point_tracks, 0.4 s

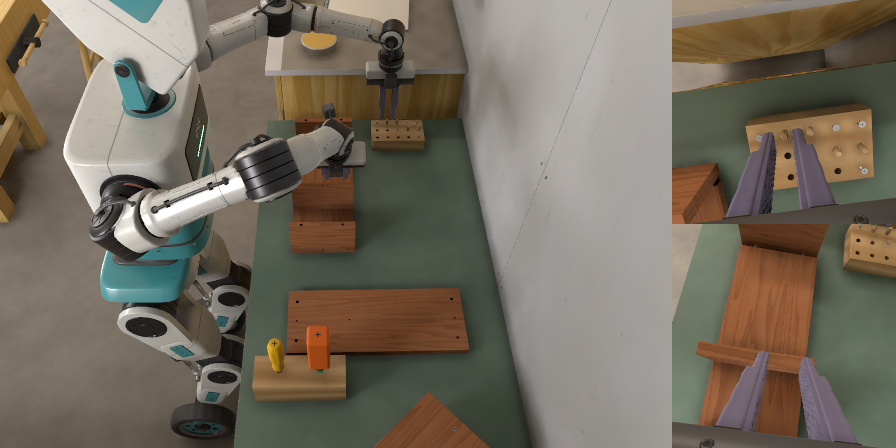R 0 -124 1397, 1 19 98, 100 -2 0, 34. L 149 -322 1663, 2 62 78, 100 -2 -1, 19. Base. Camera 1180, -1 -62 -78
0: (334.6, 157.3, 1.279)
1: (324.0, 172.5, 1.397)
2: (346.0, 172.0, 1.397)
10: (388.5, 78.4, 1.569)
11: (392.9, 112.1, 1.663)
12: (379.7, 112.4, 1.663)
base: (0.000, 0.000, 0.000)

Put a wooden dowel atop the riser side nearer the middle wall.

0: (334.7, 157.4, 1.280)
1: (324.0, 172.6, 1.398)
2: (346.0, 172.1, 1.397)
10: (388.5, 85.8, 1.587)
11: (392.8, 118.6, 1.681)
12: (379.7, 118.9, 1.682)
